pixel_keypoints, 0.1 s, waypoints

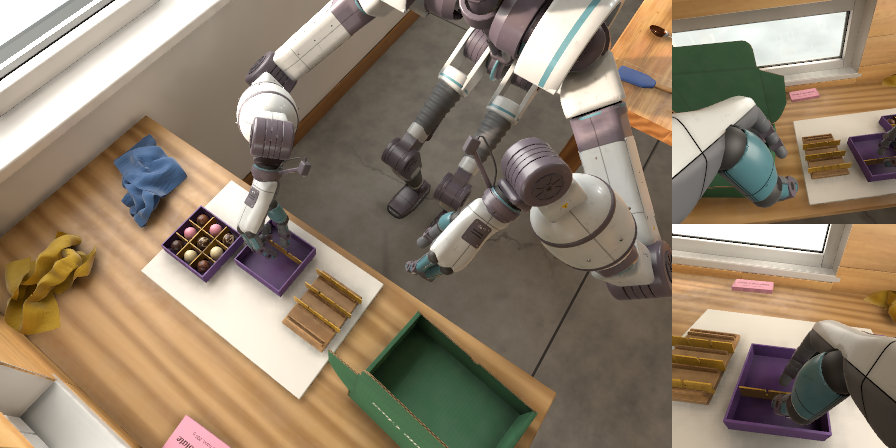R -134 52 1090, 32 66 68, -73 63 -27, 5, tips 21 40 153, 23 77 155, 9 54 93. L 153 55 879, -38 25 89, 44 -80 41, 18, tips 21 -31 153, 23 -84 155, 9 -54 93. Base. Camera 1038, 0 -46 -89

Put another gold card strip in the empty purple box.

R417479489446526491435540489t500495500i499505500m500500499 L622523501586530502578558499t500500500i500499500m500500500 B500500500
